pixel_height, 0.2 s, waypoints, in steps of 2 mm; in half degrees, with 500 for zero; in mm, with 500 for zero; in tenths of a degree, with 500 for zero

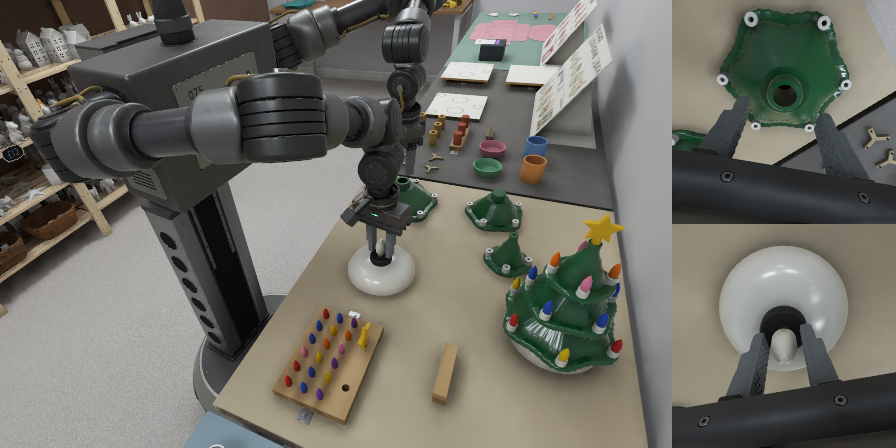R 53 566 604, -1 100 0, -82 -1 58, 31. L 134 513 858, 0 100 0, -24 0 97, 63. Base. Camera 1460, -5 63 77, 100 8 0

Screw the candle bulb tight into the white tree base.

R380247446501440500500 L403162473 B500500500
